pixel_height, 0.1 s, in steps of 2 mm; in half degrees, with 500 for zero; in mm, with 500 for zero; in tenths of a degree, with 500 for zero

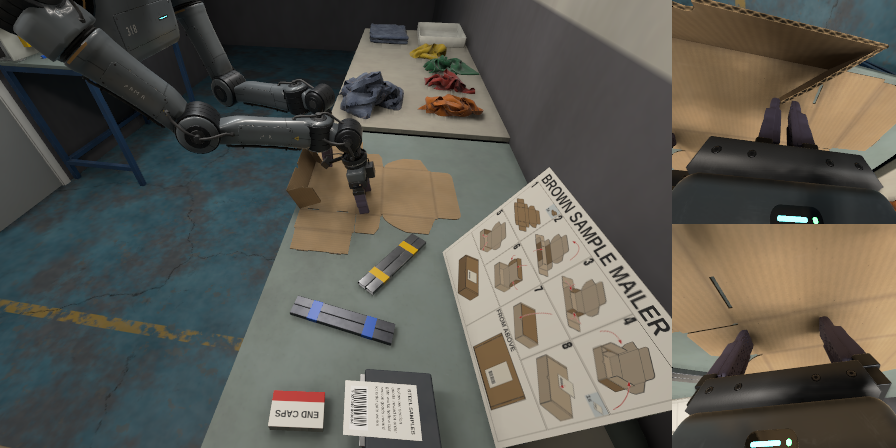R 89 597 742, 26 96 -3, 13 0 99, 94. L -23 575 911, 11 99 0, 13 -1 99, 15. Base. Camera 1394, 0 69 73, 100 0 0

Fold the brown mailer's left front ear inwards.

R361202390500500501500 L343159410496500496529
